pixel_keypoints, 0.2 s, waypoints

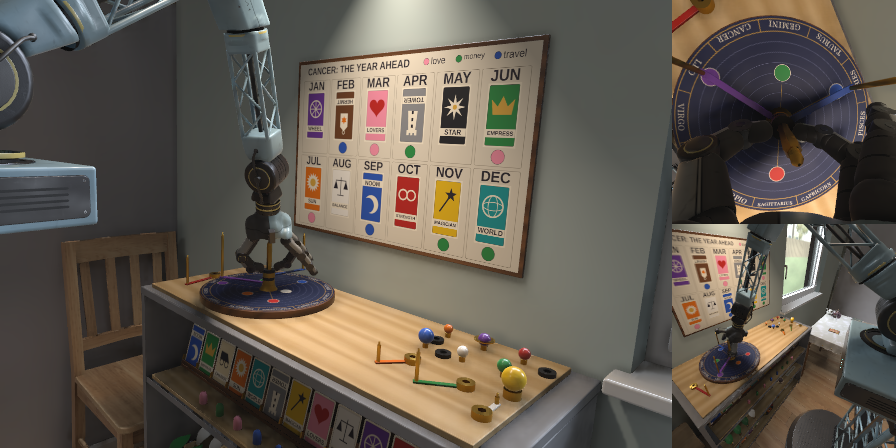R -173 118 1298, -5 86 50, 97 -9 24, 24, tips 0 -26 157, 30 111 168, 0 21 160, -30 110 168. Camera 1301, 5 -99 -16

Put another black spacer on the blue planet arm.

R432507501424568500443565501t500497500i500499501m500503500r500500500
